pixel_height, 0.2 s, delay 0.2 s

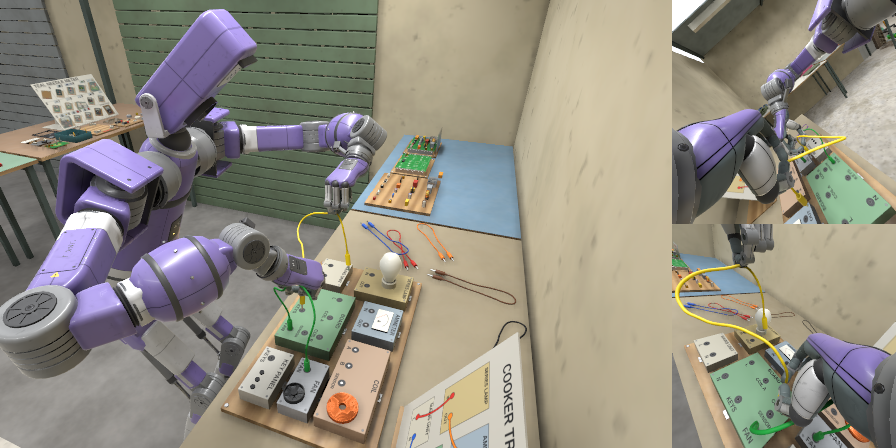R -66 543 634, -6 95 30, 99 0 17, 0, tips 17 36 107, 19 53 109, 7 45 63, -10 43 56. L 1 427 764, -9 94 -33, 46 33 82, 0, tips 17 -35 106, 20 -48 107, 7 -45 63, -10 -43 56. Base. Camera 694, 0 50 86, 100 -1 0

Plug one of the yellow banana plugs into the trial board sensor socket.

R304309101500500500501t501507497i501493496m500500500r500500500 L334217263500500500501t501493495i501509493m500500500r500500500
